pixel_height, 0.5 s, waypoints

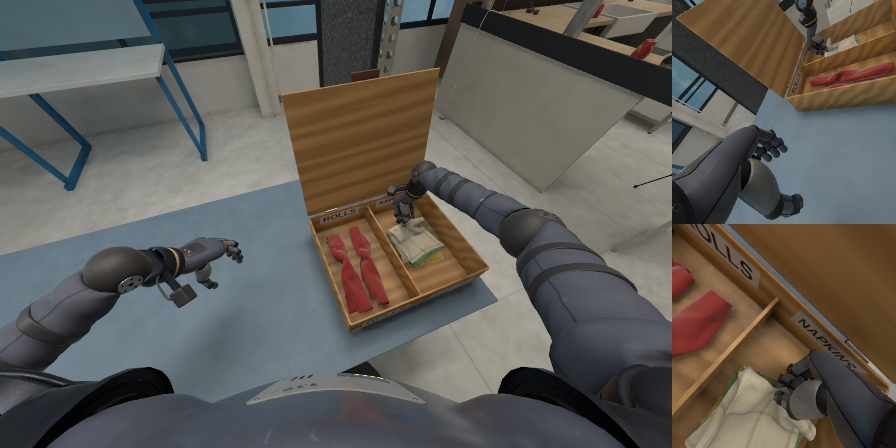R 248 662 477, 21 85 -49, -34 53 78, 0, tips 17 45 123, 23 57 127, 4 51 124, -13 48 121, -28 50 110. L -271 514 227, 0 100 0, -47 0 -88, 62, tips 15 -8 124, 21 -85 125, 4 -86 125, -13 -86 122, -27 -89 109. Base. Head 0 54. Camera 717, 0 81 58, 100 0 0

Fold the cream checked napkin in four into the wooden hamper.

R401220054511500505511t498485501i498507499m500513501r500517500l500513500 L225270203500500500501t500500500i500500500m500500500r500500500l500501500 B500500500 E500500
